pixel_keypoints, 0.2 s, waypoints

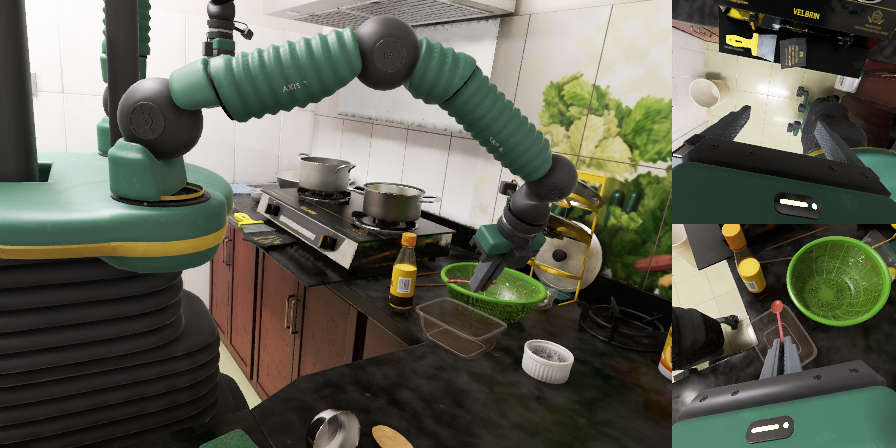R 271 112 868, -19 69 70, 95 -6 32, 5. L -314 -342 1238, -9 96 26, 48 27 -84, 110. Base. Camera 450, 9 -96 -26

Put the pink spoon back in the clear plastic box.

R671549499637611499645610497 L384240500 B500500500
